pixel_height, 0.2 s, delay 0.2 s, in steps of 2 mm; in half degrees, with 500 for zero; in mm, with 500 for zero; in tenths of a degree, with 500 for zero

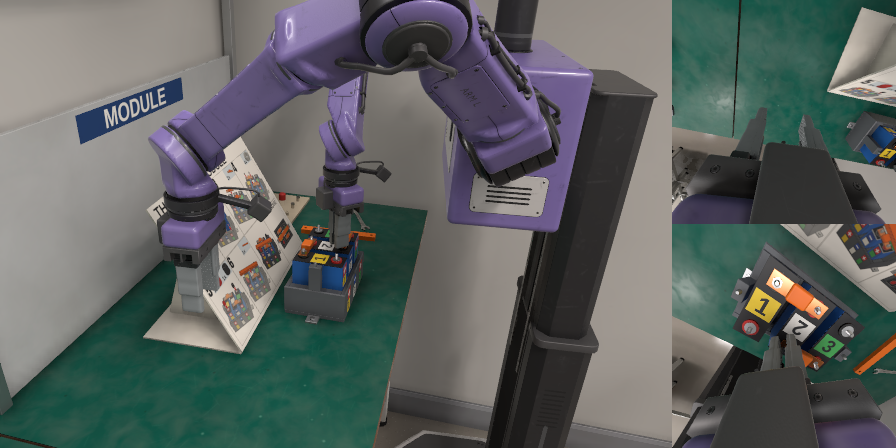R 20 499 957, 0 100 0, -50 0 87, 9. L -177 422 640, 0 100 0, 18 0 98, 46. Base. Camera 1435, 1 44 90, 100 -3 0

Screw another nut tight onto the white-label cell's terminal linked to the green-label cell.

R337238468500519501498 L200291506 B500500500
